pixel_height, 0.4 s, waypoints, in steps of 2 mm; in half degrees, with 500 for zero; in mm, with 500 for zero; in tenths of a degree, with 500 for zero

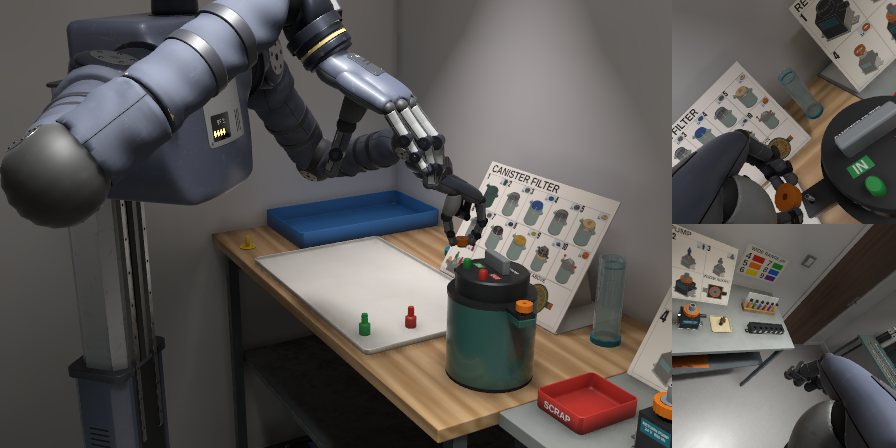R 48 217 865, 0 100 0, 95 0 -31, 96, tips 15 -12 123, 21 106 124, 4 106 125, -13 107 122, -28 104 102. L 239 497 1445, 0 100 0, -95 0 -31, 21, tips 14 -26 124, 24 -60 125, 6 -63 125, -10 -43 56, -22 -42 51. Base. Camera 1578, 0 31 95, 100 1 0

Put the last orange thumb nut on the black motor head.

R380170681 L464239539500500500485t500492498i499503499m500506497r500500500l500500500 B500500500
